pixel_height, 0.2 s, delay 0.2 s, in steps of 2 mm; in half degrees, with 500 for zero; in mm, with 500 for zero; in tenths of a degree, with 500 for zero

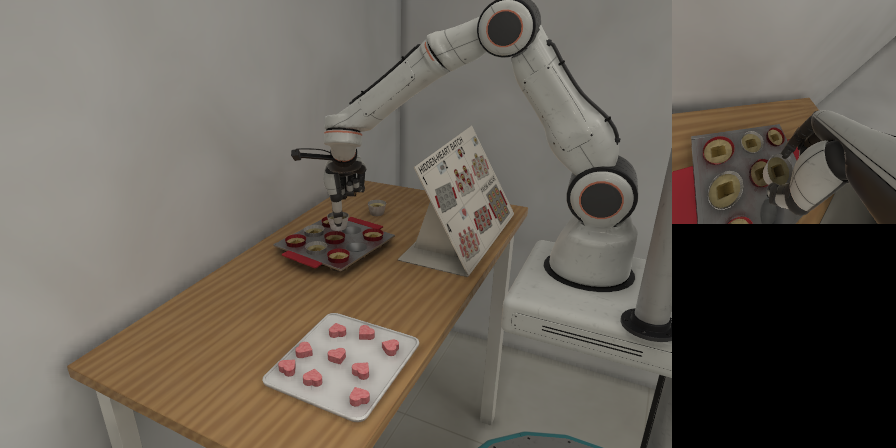R -19 581 1333, 0 100 -1, -2 1 100, 32, tips 21 29 177, 21 102 178, 9 63 94, -14 59 84, -31 58 76. Base. Camera 1558, -2 42 91, 100 4 0

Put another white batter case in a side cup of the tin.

R349206484501492501485t501506499i501494499m500500500r500500500l501500500 B500500500
